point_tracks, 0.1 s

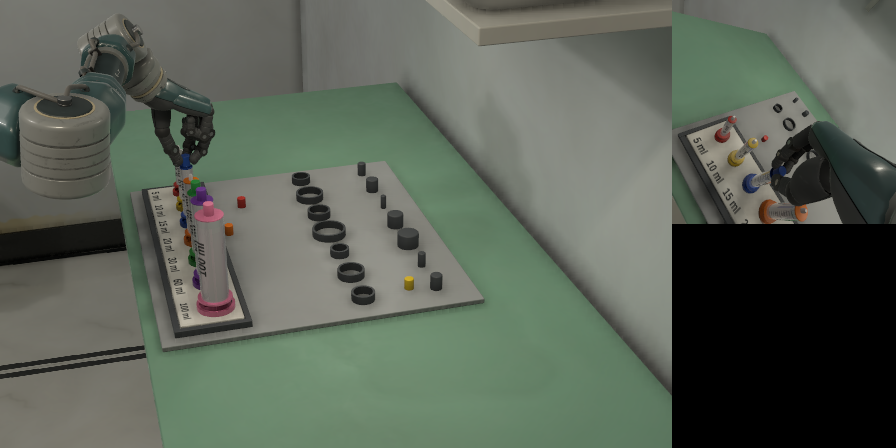R -226 -102 1665, 2 89 46, 77 -31 56, 5, tips 16 36 124, 24 55 126, 7 57 125, -10 43 56, -22 42 50. Camera 805, -2 -89 -46
0: (176.3, 77.8, 1.610)
1: (176.1, 156.6, 1.658)
2: (190.4, 152.0, 1.672)
3: (0.016, 0.036, 0.124)
4: (0.024, 0.055, 0.126)
5: (0.007, 0.057, 0.125)
6: (-0.010, 0.043, 0.056)
7: (-0.022, 0.042, 0.050)

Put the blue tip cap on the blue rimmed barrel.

0: (176.4, 78.6, 1.610)
1: (175.7, 157.4, 1.658)
2: (191.0, 152.5, 1.673)
3: (0.016, 0.035, 0.124)
4: (0.024, 0.057, 0.126)
5: (0.006, 0.059, 0.125)
6: (-0.011, 0.042, 0.056)
